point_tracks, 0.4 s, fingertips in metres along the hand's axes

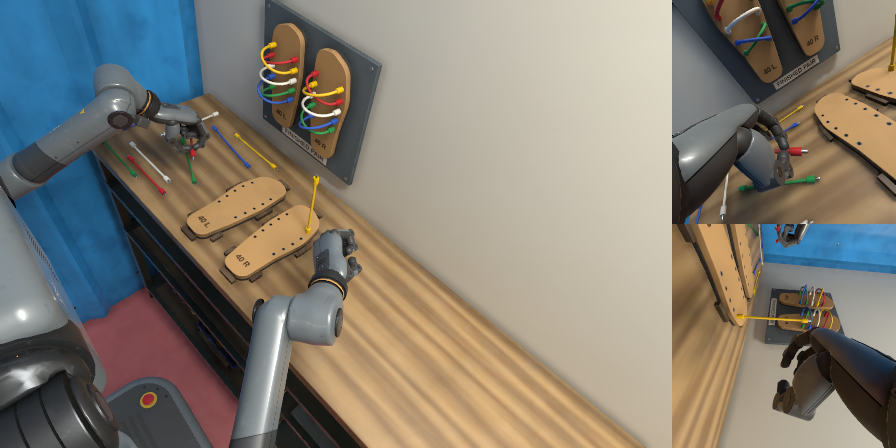R 30 56 812, 59 -4 81, -41 -87 26, 8, tips 17 29 107, 25 64 109, 6 44 75, -13 40 67. L -347 -181 989, 3 69 72, -75 49 -44, 0, tips 18 -37 107, 24 -51 108, 6 -45 63, -14 -43 56. Base. Camera 779, 15 -64 -75
0: (311.9, 257.3, 0.715)
1: (353.1, 257.3, 0.808)
2: (347.1, 244.7, 0.816)
3 thumb: (0.017, 0.029, 0.107)
4 index: (0.025, 0.064, 0.109)
5 middle: (0.006, 0.044, 0.075)
6 ring: (-0.013, 0.040, 0.067)
10: (176.9, 104.0, 0.903)
11: (188.5, 150.3, 0.985)
12: (196.0, 147.0, 0.994)
13 thumb: (0.018, -0.037, 0.107)
14 index: (0.024, -0.051, 0.108)
15 middle: (0.006, -0.045, 0.063)
16 ring: (-0.014, -0.043, 0.056)
base: (0.000, 0.000, 0.000)

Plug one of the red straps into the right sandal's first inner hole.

0: (311.9, 257.2, 0.715)
1: (353.1, 257.3, 0.808)
2: (347.1, 244.6, 0.816)
5 middle: (0.006, 0.043, 0.075)
6 ring: (-0.013, 0.040, 0.066)
10: (205.5, 118.1, 0.838)
11: (222.5, 153.4, 0.945)
12: (230.8, 151.2, 0.945)
13 thumb: (0.021, -0.060, 0.093)
14 index: (0.022, -0.030, 0.092)
15 middle: (0.006, -0.045, 0.064)
16 ring: (-0.013, -0.043, 0.056)
